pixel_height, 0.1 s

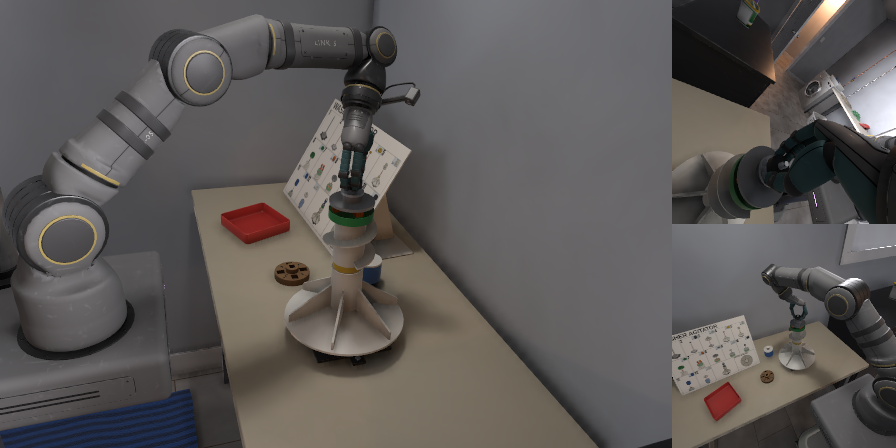R 48 347 806, 0 100 -1, -30 -1 -95, 21, tips 14 22 104, 18 55 105, 4 56 105. Base. Camera 657, 2 47 88, 100 -5 0

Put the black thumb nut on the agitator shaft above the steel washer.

R353184305500509502485t500519494i499491497m500492497 B500500500
